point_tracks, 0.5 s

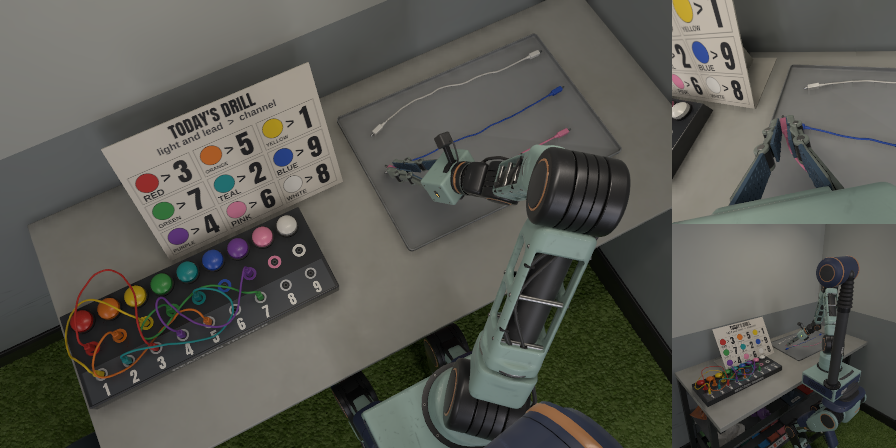R 136 -119 1221, -57 -17 80, 61 -75 28, 11. Base. Camera 1178, -1 -35 -94
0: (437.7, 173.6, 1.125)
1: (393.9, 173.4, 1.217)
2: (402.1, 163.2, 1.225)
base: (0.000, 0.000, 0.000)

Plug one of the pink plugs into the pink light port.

0: (412.8, 168.5, 1.107)
1: (383.2, 162.5, 1.214)
2: (390.8, 158.0, 1.218)
